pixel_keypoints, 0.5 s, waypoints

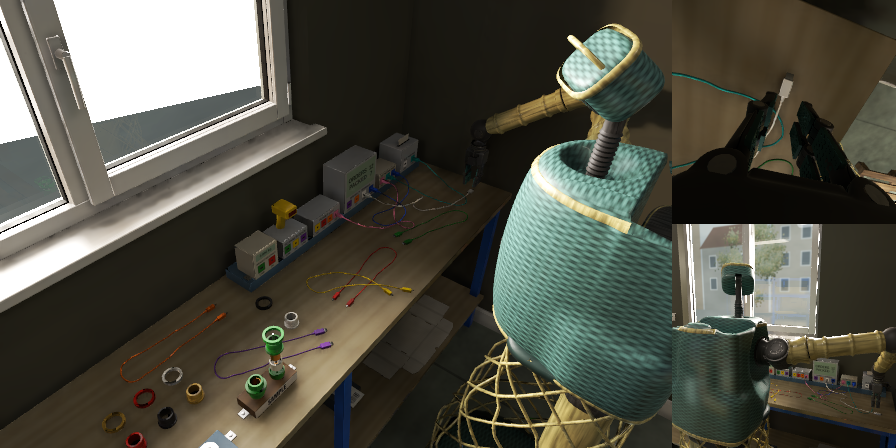R 579 -187 2093, -1 81 59, 79 37 -49, 30. Camera 1162, 1 -81 -59

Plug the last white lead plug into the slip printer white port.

R636414521626447520636453520
